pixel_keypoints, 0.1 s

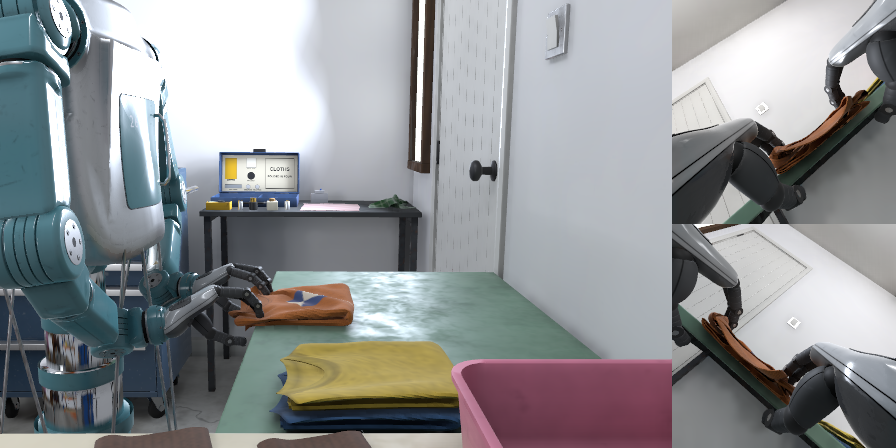R -154 176 987, 85 47 25, 49 -87 -3, 43, tips 15 18 124, 21 76 125, 4 76 125. L -156 155 1129, 85 52 -10, -49 84 24, 44, tips 15 -17 124, 21 -76 125, 4 -76 126. Base. Camera 1097, 1 -99 -15

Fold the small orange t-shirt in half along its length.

R349603500404670500419627500t500500500i501499500m500500500 L372566500415631499428596500t500500500i500501500m499501499 B500500500
